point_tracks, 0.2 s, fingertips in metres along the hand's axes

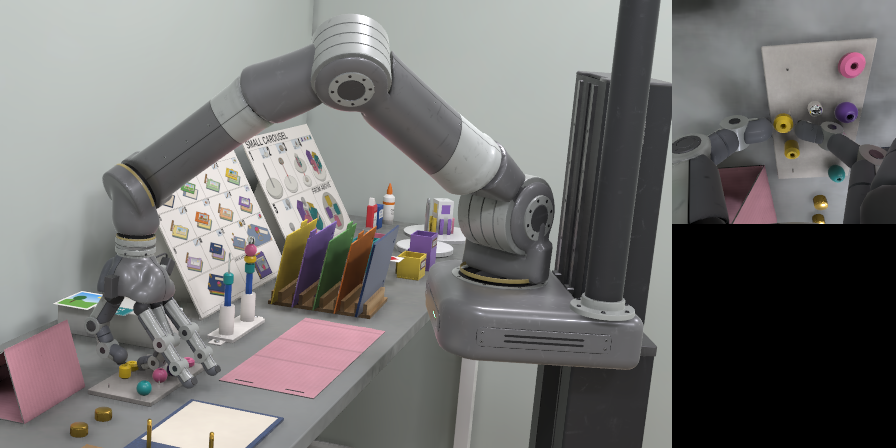R -313 216 1616, -7 98 21, 90 15 -42, 22, tips 0 -24 158, 30 125 156, 0 21 161, -30 124 158. Camera 580, 7 -98 -21
0: (133.4, 288.1, 1.591)
1: (120.1, 360.5, 1.625)
2: (142.4, 366.1, 1.607)
3 thumb: (0.000, -0.024, 0.158)
4 index: (0.030, 0.125, 0.156)
5 middle: (0.000, 0.021, 0.161)
6 ring: (-0.030, 0.124, 0.158)

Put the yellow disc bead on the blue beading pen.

0: (133.4, 287.9, 1.591)
1: (122.1, 360.9, 1.623)
2: (140.4, 365.5, 1.609)
3 thumb: (0.000, -0.019, 0.158)
4 index: (0.030, 0.126, 0.156)
5 middle: (0.000, 0.015, 0.161)
6 ring: (-0.030, 0.125, 0.157)
